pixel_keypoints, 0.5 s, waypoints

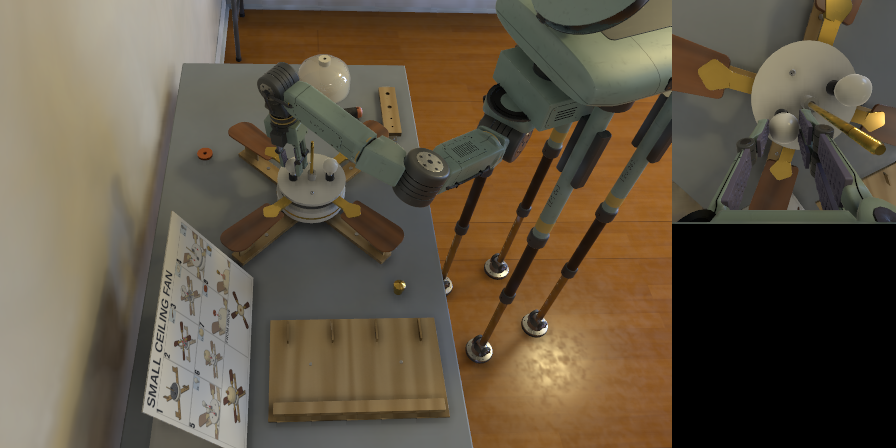R -107 -150 1500, 6 60 79, 90 31 -31, 36. Base. Camera 2042, 5 -61 -79

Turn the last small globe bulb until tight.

R449354500456396504456418496 B500500500
